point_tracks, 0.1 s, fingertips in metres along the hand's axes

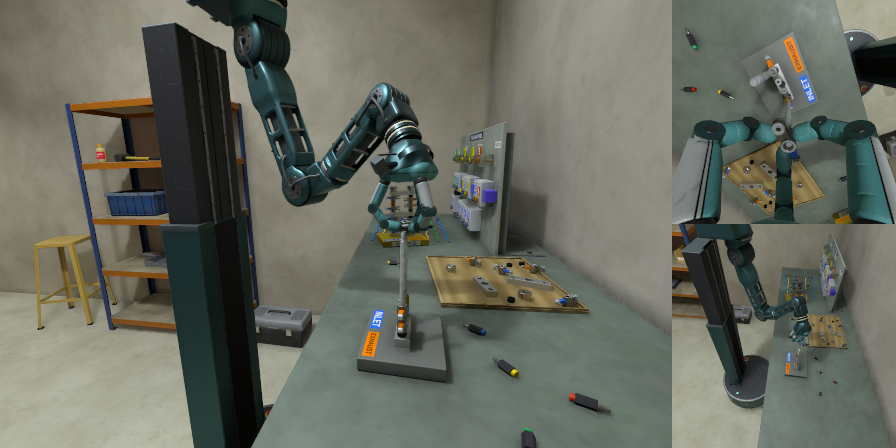R 129 15 571, 4 98 17, -33 -15 93, 20, tips 0 -18 136, 17 10 136, -16 9 136. Base. Camera 342, -3 -98 -20
0: (406.8, 163.5, 0.551)
1: (413.2, 233.5, 0.552)
2: (401.0, 229.6, 0.590)
3 thumb: (0.000, -0.018, 0.136)
4 index: (0.017, 0.010, 0.136)
5 middle: (-0.016, 0.009, 0.136)
base: (0.000, 0.000, 0.000)

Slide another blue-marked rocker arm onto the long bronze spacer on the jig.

0: (405.8, 165.2, 0.552)
1: (412.8, 234.8, 0.554)
2: (401.3, 231.2, 0.590)
3 thumb: (0.000, -0.017, 0.136)
4 index: (0.015, 0.009, 0.135)
5 middle: (-0.015, 0.009, 0.135)
